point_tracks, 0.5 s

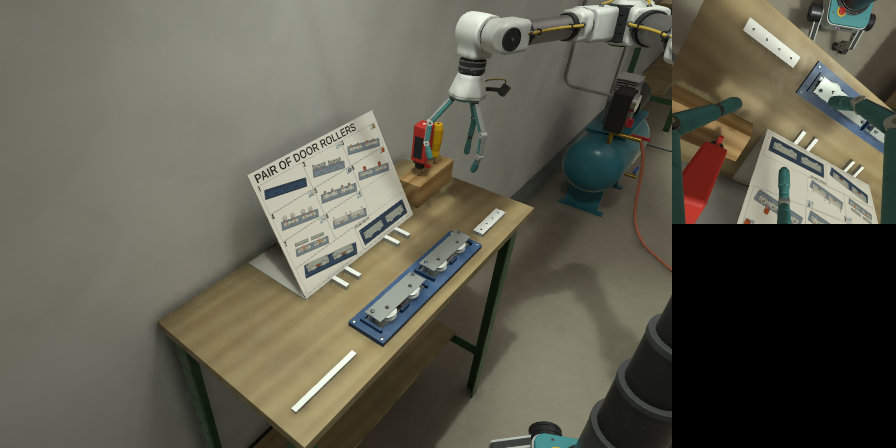R 295 -163 1232, -4 87 49, -58 37 -72, 115, tips 0 -63 200, 57 33 200, -55 32 200. Base. Camera 801, -1 -80 -60
0: (463.8, 108.1, 1.174)
1: (466.5, 148.9, 1.281)
2: (443.7, 164.3, 1.184)
3: (0.000, -0.063, 0.200)
4: (0.057, 0.033, 0.200)
5: (-0.055, 0.032, 0.200)
base: (0.000, 0.000, 0.000)

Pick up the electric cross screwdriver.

0: (445.3, 65.4, 1.200)
1: (433.9, 106.2, 1.306)
2: (445.1, 120.5, 1.230)
3: (0.000, -0.040, 0.200)
4: (0.038, 0.023, 0.200)
5: (-0.035, 0.020, 0.200)
